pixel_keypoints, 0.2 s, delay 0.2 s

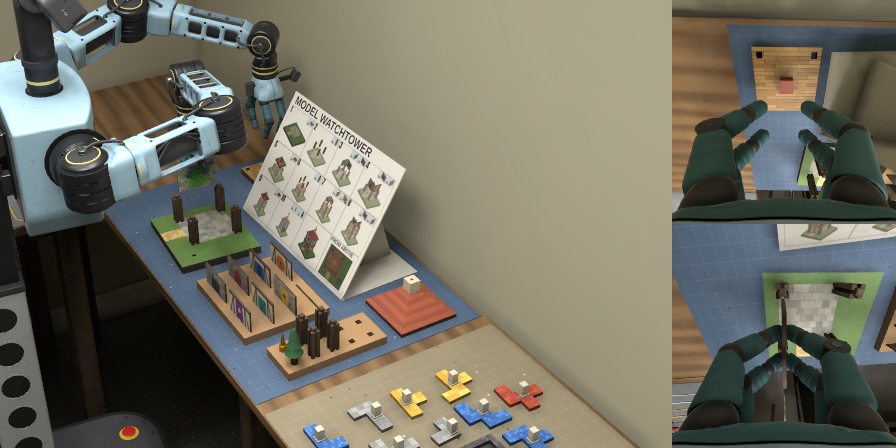R -310 -120 2339, 1 85 52, 46 46 -76, 0, tips 19 -6 129, 19 6 130, -19 6 130, -19 -6 130. L -162 -230 2500, 0 84 54, 52 46 -72, 34, tips 19 25 131, 19 -25 131, -19 -25 131, -19 25 131. Base. Camera 1305, 0 -84 -54

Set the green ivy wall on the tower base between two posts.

R356356505359426504362432504t500526482i500459462m500459462r500540463 L429284500437361499425346501t500500500i500500500m500500500r500500500 B500500500
